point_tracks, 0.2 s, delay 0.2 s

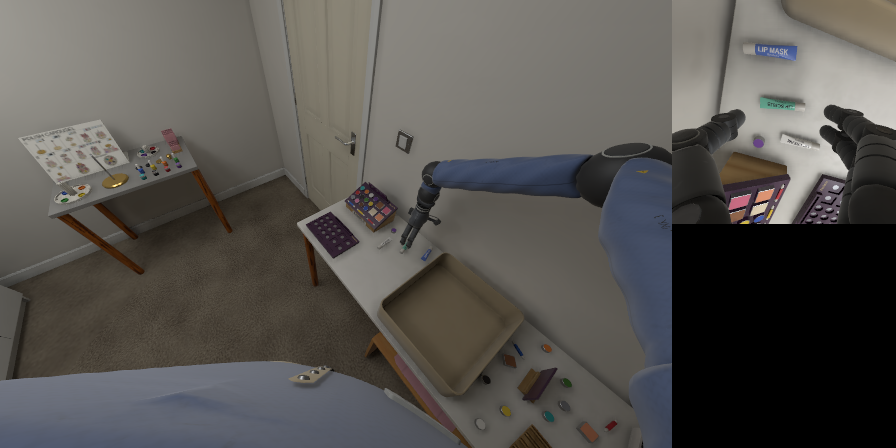R 363 53 1064, 2 65 76, -63 60 -49, 103, tips 0 -63 177, 15 62 178, -15 62 178. Base. Camera 964, 0 -65 -76
0: (418.1, 217.2, 0.973)
1: (417.3, 226.2, 1.095)
2: (405.3, 242.4, 1.034)
3: (0.000, -0.063, 0.177)
4: (0.015, 0.062, 0.178)
5: (-0.015, 0.062, 0.178)
base: (0.000, 0.000, 0.000)

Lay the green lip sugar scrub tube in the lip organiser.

0: (414.3, 220.9, 1.005)
1: (412.8, 228.8, 1.129)
2: (402.4, 245.3, 1.065)
3: (0.000, -0.064, 0.177)
4: (0.015, 0.063, 0.178)
